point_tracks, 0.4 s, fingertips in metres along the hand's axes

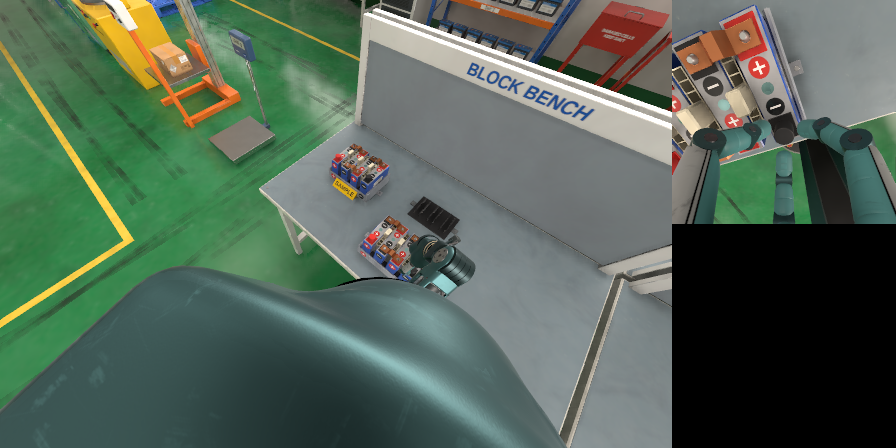R 247 138 705, 0 49 87, -7 87 -49, 32, tips 0 -24 153, 21 12 152, -21 12 152. Base. Camera 822, 0 -49 -87
0: (427.5, 252.6, 0.600)
1: (412.8, 258.9, 0.717)
2: (414.6, 275.0, 0.692)
3 thumb: (0.000, -0.024, 0.153)
4 index: (0.021, 0.012, 0.152)
5 middle: (-0.021, 0.012, 0.152)
base: (0.000, 0.000, 0.000)

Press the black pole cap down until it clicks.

0: (425.6, 254.8, 0.612)
1: (411.5, 260.7, 0.729)
2: (413.2, 276.6, 0.704)
3 thumb: (0.000, -0.025, 0.153)
